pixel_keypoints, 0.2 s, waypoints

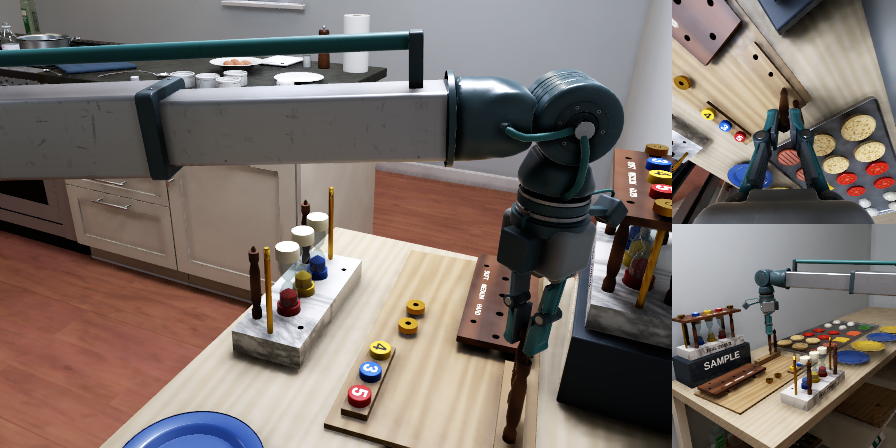R 197 113 575, -1 90 43, 53 37 -76, 12. Base. Camera 488, 1 -90 -43

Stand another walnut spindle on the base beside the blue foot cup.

R705435486677591479692605495 B500500500
